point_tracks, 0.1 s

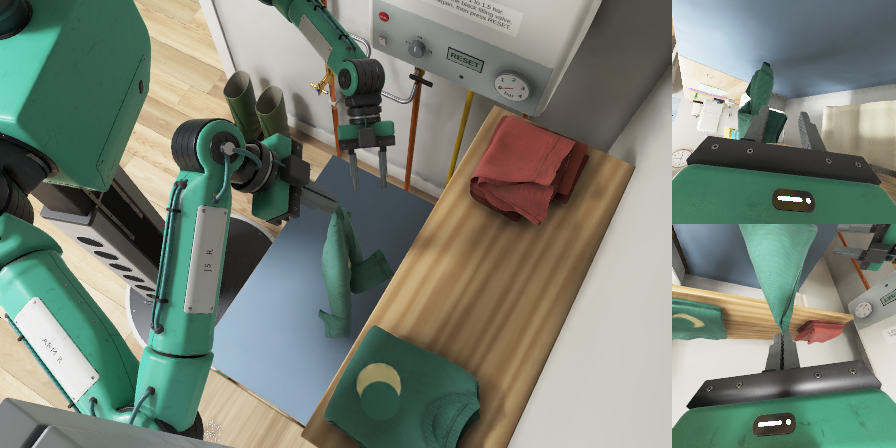R -12 -32 844, 69 30 66, 1 -92 40, 2. L 68 -84 1172, 9 97 21, 100 -9 -2, 44. Base. Camera 2142, -6 -40 -91
0: (263.0, 172.2, 0.765)
1: (326.4, 208.0, 0.839)
2: (326.7, 194.5, 0.848)
10: (364.0, 122.4, 1.146)
11: (384.4, 180.5, 1.171)
12: (352.9, 183.4, 1.172)
base: (0.000, 0.000, 0.000)

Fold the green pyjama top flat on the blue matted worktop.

0: (257.9, 162.2, 0.749)
1: (324.3, 197.2, 0.823)
2: (324.2, 184.8, 0.831)
10: (363.4, 119.7, 1.140)
11: (383.7, 178.5, 1.164)
12: (352.0, 181.1, 1.165)
